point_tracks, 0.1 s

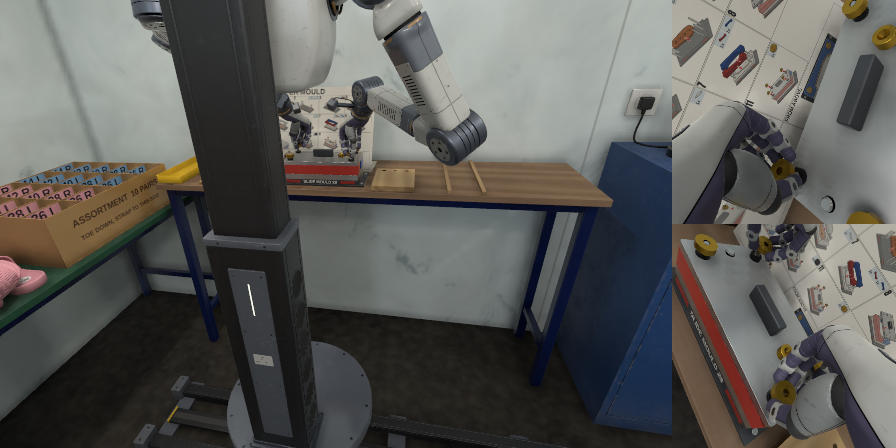R 43 -231 1120, 5 89 45, -39 -40 83, 19, tips 15 31 124, 21 63 124, 4 66 125, -13 60 122, -28 62 110. L -130 -285 1236, -9 80 59, -73 35 -59, 16, tips 15 -32 124, 21 -59 124, 3 -65 125, -12 -59 122, -27 -61 109. Base. Camera 1234, -5 -89 -45
0: (347.2, 113.8, 1.065)
1: (350.9, 153.3, 1.104)
2: (345.8, 150.6, 1.136)
3: (0.015, 0.031, 0.124)
4: (0.021, 0.063, 0.124)
5: (0.004, 0.066, 0.125)
6: (-0.013, 0.060, 0.122)
7: (-0.028, 0.062, 0.110)
10: (300.0, 110.2, 1.165)
11: (294.9, 144.5, 1.225)
12: (302.8, 142.4, 1.246)
13: (0.015, -0.032, 0.124)
14: (0.021, -0.059, 0.124)
15: (0.003, -0.065, 0.125)
16: (-0.012, -0.059, 0.122)
17: (-0.027, -0.061, 0.109)
base: (0.000, 0.000, 0.000)

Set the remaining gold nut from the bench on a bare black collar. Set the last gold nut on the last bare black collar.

0: (347.2, 113.7, 1.066)
1: (349.9, 152.7, 1.110)
2: (346.9, 151.1, 1.130)
3: (0.015, 0.042, 0.121)
4: (0.021, 0.058, 0.123)
5: (0.004, 0.059, 0.123)
10: (299.5, 111.3, 1.168)
11: (296.1, 145.2, 1.232)
12: (300.6, 144.0, 1.244)
13: (0.014, -0.042, 0.121)
14: (0.021, -0.059, 0.123)
15: (0.004, -0.057, 0.122)
16: (-0.012, -0.058, 0.122)
